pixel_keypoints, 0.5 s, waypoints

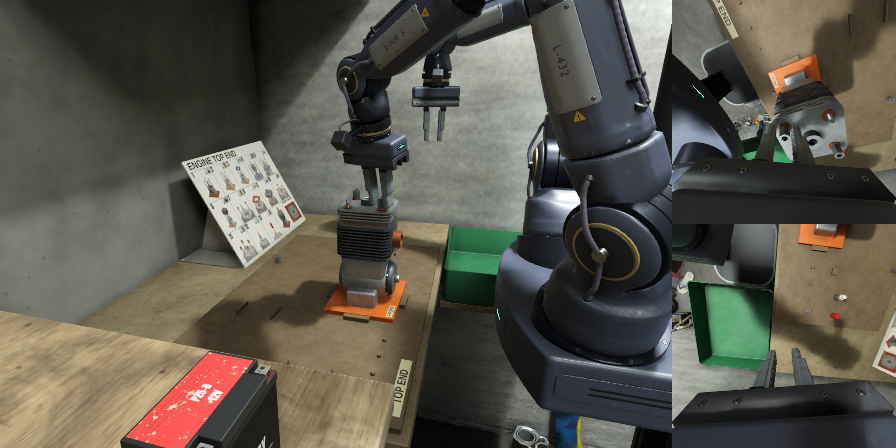R 246 -222 1088, 1 95 31, -99 -2 10, 21. L 83 -46 793, 17 87 47, -74 -20 65, 21. Base. Camera 1242, -1 -95 -31

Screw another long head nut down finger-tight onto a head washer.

R598294500 L551367504535463476555460527 B500500500
